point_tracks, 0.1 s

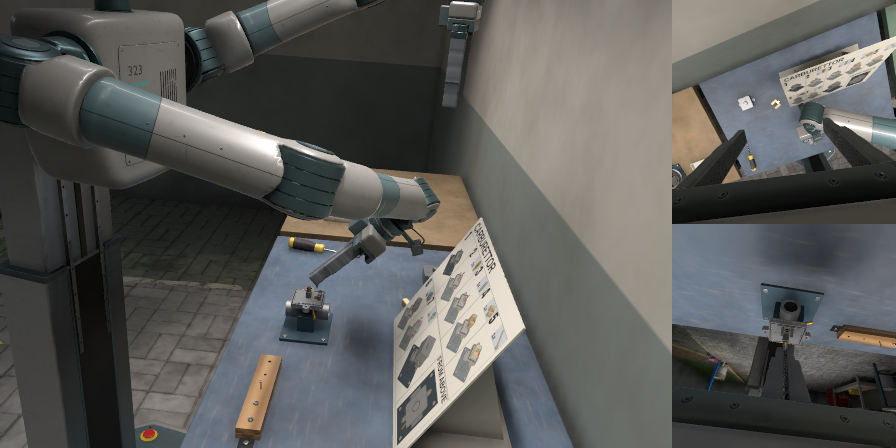R -38 107 1165, -75 59 30, -8 37 -93, 3. L 226 -246 1082, -7 93 37, -29 34 -90, 128. Base. Camera 660, 6 -93 -37
0: (360.9, 241.3, 1.129)
1: (317.0, 272.6, 1.176)
2: (315.7, 277.6, 1.154)
10: (462.4, 28.2, 1.037)
11: (448.8, 100.0, 1.016)
12: (456.7, 89.5, 1.148)
base: (0.000, 0.000, 0.000)

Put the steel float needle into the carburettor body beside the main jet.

0: (360.6, 243.0, 1.130)
1: (316.9, 274.7, 1.176)
2: (315.8, 279.2, 1.157)
10: (462.3, 28.2, 1.038)
11: (448.7, 99.9, 1.016)
12: (456.7, 89.4, 1.149)
